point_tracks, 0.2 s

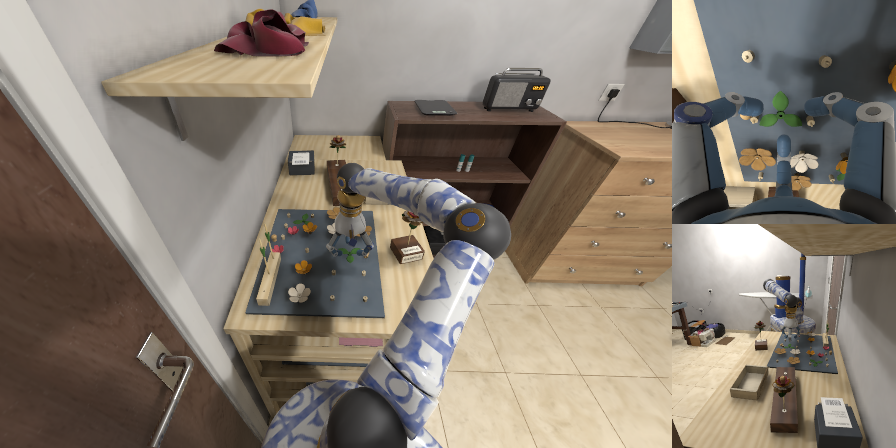R 40 80 833, 0 77 64, -88 -30 37, 51, tips 0 -33 134, 29 16 134, -29 17 134. Base. Camera 1505, 0 -76 -65
0: (349.3, 218.6, 0.757)
1: (358.7, 253.2, 0.820)
2: (337.9, 245.5, 0.846)
3: (0.000, -0.033, 0.134)
4: (0.029, 0.016, 0.134)
5: (-0.029, 0.017, 0.134)
base: (0.000, 0.000, 0.000)

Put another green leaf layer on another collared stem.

0: (349.3, 220.0, 0.776)
1: (355.7, 253.0, 0.842)
2: (340.7, 246.8, 0.863)
3: (0.000, -0.023, 0.133)
4: (0.020, 0.011, 0.133)
5: (-0.020, 0.012, 0.133)
